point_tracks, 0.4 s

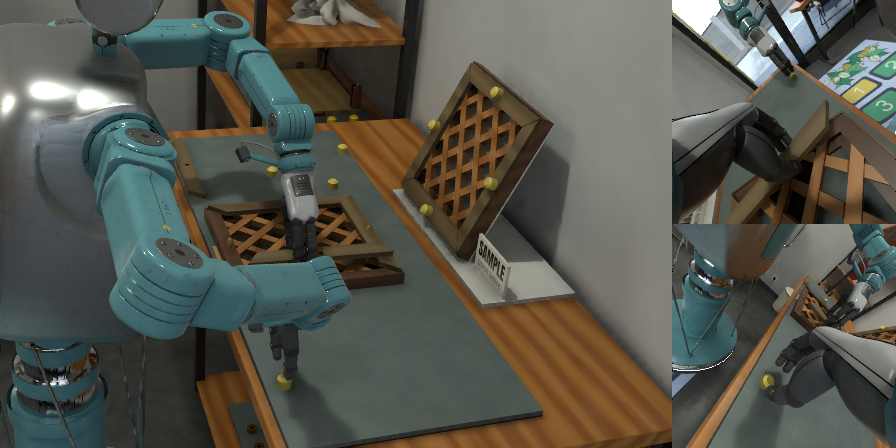R -75 206 1499, -8 87 48, -23 -48 85, 32, tips 16 23 124, 24 70 125, 6 70 125. L -71 47 1737, -8 87 48, -36 -48 80, 26, tips 15 -26 124, 21 -67 126, 4 -66 125. Base. Camera 965, 8 -87 -48
0: (289.4, 293.1, 1.442)
1: (288.2, 370.9, 1.477)
2: (281.8, 350.1, 1.521)
3: (0.016, 0.023, 0.124)
4: (0.024, 0.070, 0.125)
5: (0.006, 0.070, 0.125)
10: (298.7, 188.7, 1.679)
11: (290.0, 243.6, 1.756)
12: (298.7, 256.8, 1.719)
13: (0.015, -0.026, 0.124)
14: (0.021, -0.067, 0.126)
15: (0.004, -0.066, 0.125)
base: (0.000, 0.000, 0.000)

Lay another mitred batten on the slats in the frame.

0: (289.3, 292.7, 1.442)
1: (288.1, 370.5, 1.478)
2: (281.7, 349.7, 1.522)
4: (0.024, 0.071, 0.125)
5: (0.006, 0.071, 0.125)
10: (299.6, 195.1, 1.671)
11: (293.4, 252.2, 1.741)
12: (298.4, 261.4, 1.716)
13: (0.017, -0.038, 0.121)
14: (0.020, -0.056, 0.123)
15: (0.004, -0.063, 0.124)
